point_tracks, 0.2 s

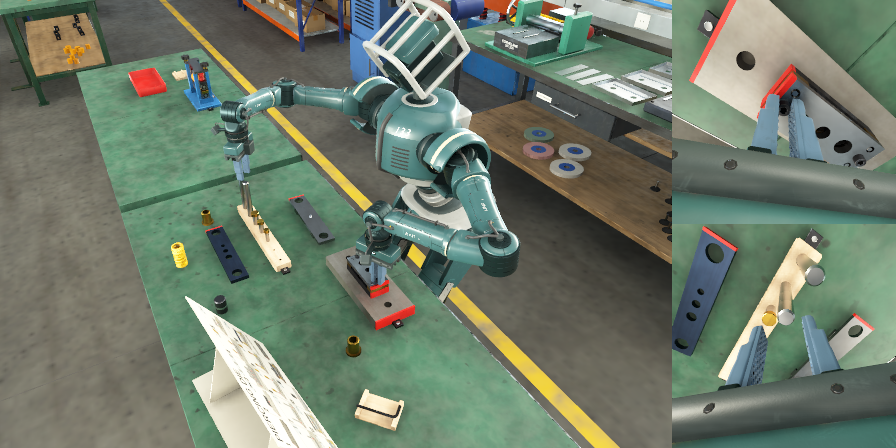R -294 -163 1679, 4 80 60, 30 -58 75, 36. L 113 146 1424, 4 80 60, -79 -34 51, 11. Base. Camera 1067, -4 -79 -61
0: (236.7, 137.9, 1.607)
1: (238.6, 176.3, 1.658)
2: (246.2, 167.3, 1.700)
10: (377.1, 242.7, 1.352)
11: (372.0, 274.9, 1.432)
12: (381.7, 279.5, 1.416)
base: (0.000, 0.000, 0.000)

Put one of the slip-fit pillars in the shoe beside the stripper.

0: (236.6, 138.0, 1.607)
1: (238.5, 176.3, 1.658)
2: (246.1, 167.3, 1.700)
10: (376.7, 242.7, 1.352)
11: (373.5, 275.6, 1.430)
12: (379.4, 278.7, 1.419)
